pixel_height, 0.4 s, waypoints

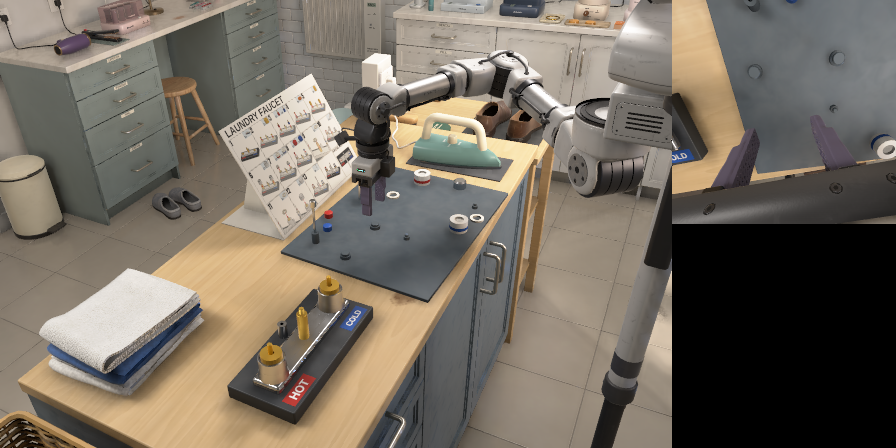R 47 691 1162, 0 100 0, 47 0 88, 56. Base. Camera 838, -3 54 84, 100 5 0

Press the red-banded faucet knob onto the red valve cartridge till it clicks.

R396178128500500499500 B500500500
